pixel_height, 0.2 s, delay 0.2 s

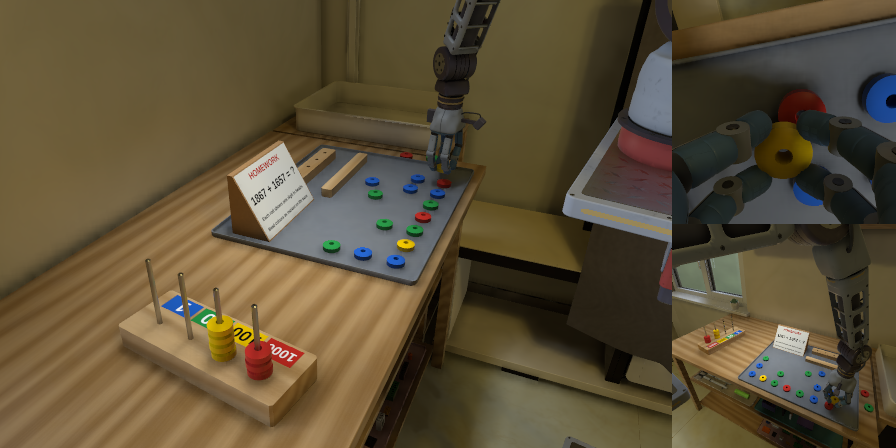R 272 532 1252, 0 100 0, -54 0 -84, 14, tips 19 -14 147, 18 16 147, -18 14 147, -18 -16 147. Base. Camera 587, 0 49 87, 100 -1 0

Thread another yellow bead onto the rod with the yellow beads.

R426167082500500500486t500509496i500486495m500489495r500513496 B500500500
